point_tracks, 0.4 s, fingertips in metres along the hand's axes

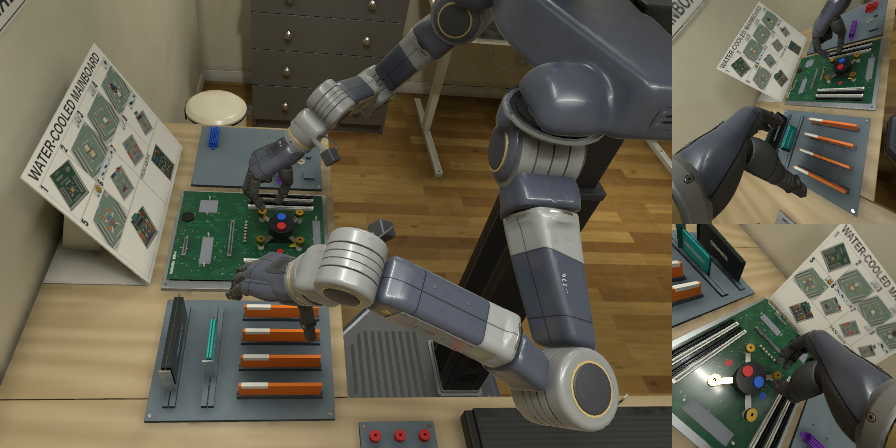R -134 -49 1059, -11 69 72, -95 15 -28, 20, tips 15 29 124, 24 65 126, 7 65 125, -10 40 66, -21 38 59. L -80 121 755, -10 69 72, 75 53 -40, 96, tips 15 12 123, 21 -106 124, 4 -106 125, -13 -107 122, -28 -104 102. Base. Camera 825, 10 -69 -72
0: (269.6, 152.5, 0.973)
1: (278.4, 197.7, 1.065)
2: (258.8, 200.3, 1.054)
3 thumb: (0.015, 0.029, 0.124)
4 index: (0.024, 0.065, 0.126)
5 middle: (0.007, 0.065, 0.125)
6 ring: (-0.010, 0.040, 0.066)
7 little: (-0.021, 0.038, 0.059)
10: (281.9, 253.3, 0.669)
11: (308.6, 332.0, 0.732)
12: (251.9, 284.0, 0.778)
13 thumb: (0.015, 0.012, 0.123)
14 index: (0.021, -0.106, 0.124)
15 middle: (0.004, -0.106, 0.125)
16 ring: (-0.013, -0.107, 0.122)
17 little: (-0.028, -0.104, 0.102)
base: (0.000, 0.000, 0.000)

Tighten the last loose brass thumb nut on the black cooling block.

0: (281.5, 160.3, 0.961)
1: (287.2, 202.5, 1.058)
2: (271.6, 211.2, 1.036)
5 middle: (0.006, 0.065, 0.125)
6 ring: (-0.010, 0.040, 0.065)
7 little: (-0.021, 0.039, 0.059)
10: (281.9, 253.5, 0.669)
11: (308.6, 332.2, 0.732)
12: (251.9, 284.3, 0.778)
